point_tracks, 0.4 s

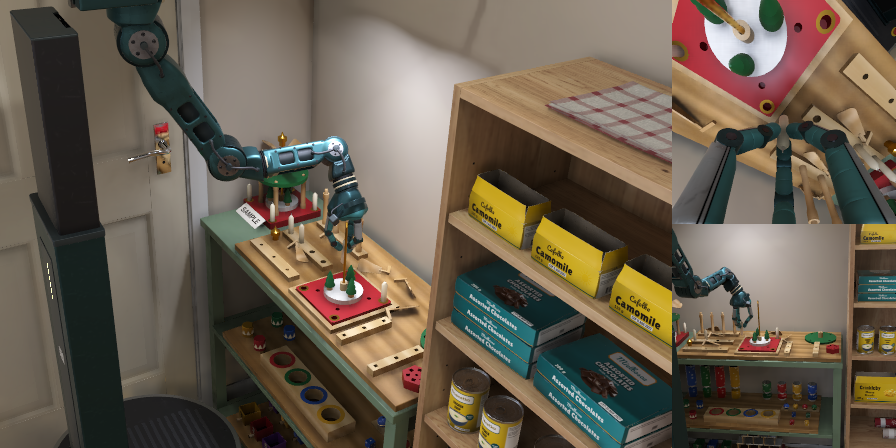R 22 53 2101, -6 86 51, -61 -43 66, 8, tips 0 -13 152, 10 6 152, -11 6 152. Base. Camera 1193, 4 -87 -50
0: (347.0, 202.5, 2.041)
1: (347.3, 246.8, 2.092)
2: (340.3, 241.7, 2.111)
3: (0.000, -0.013, 0.152)
4: (0.010, 0.006, 0.152)
5: (-0.011, 0.006, 0.152)
base: (0.000, 0.000, 0.000)

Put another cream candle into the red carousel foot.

0: (354.2, 209.1, 2.025)
1: (353.9, 253.0, 2.078)
2: (349.5, 249.2, 2.093)
3: (0.000, -0.002, 0.146)
4: (-0.005, -0.003, 0.143)
5: (0.004, -0.003, 0.143)
